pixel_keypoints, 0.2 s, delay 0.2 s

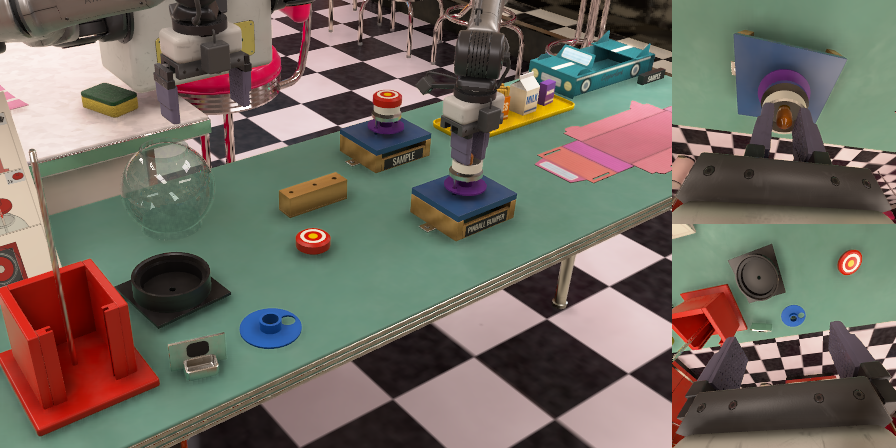R -176 -164 1082, -2 85 52, 81 -29 51, 94. L 226 -123 1370, -2 85 52, 81 -30 51, 25. Camera 731, 2 -85 -52

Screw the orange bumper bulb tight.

R363187500 L638293500633384505628400495
